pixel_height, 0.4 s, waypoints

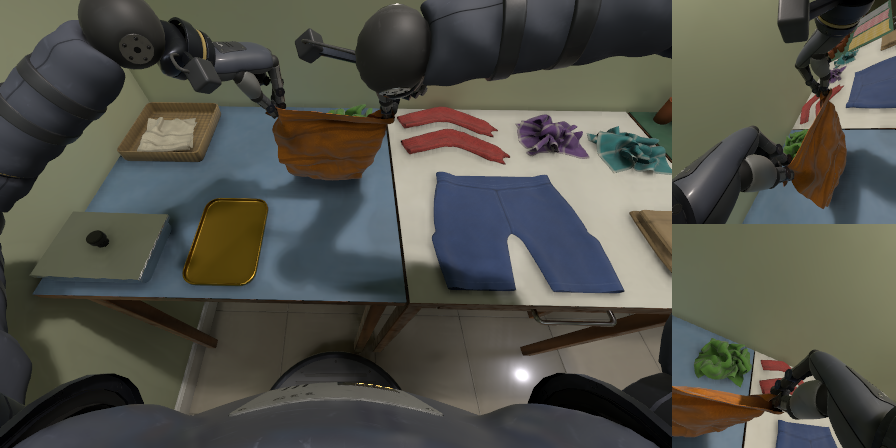R 94 294 429, 9 97 25, 34 -26 90, 0, tips 17 39 126, 26 49 125, 9 51 127, -10 43 56, -22 42 51. L -107 294 429, 18 96 19, -68 26 -68, 0, tips 16 -44 125, 26 -52 126, 4 -49 126, -10 -43 56, -22 -42 51. Base. Head 0 57. Camera 516, 0 84 54, 100 0 0

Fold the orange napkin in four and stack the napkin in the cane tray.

R388136190498493500500t500522492i495491496m497490494r500500500l501499500 L275137190499500501501t501479492i495513494m502510495r500500500l500500500 B500500500 E500498
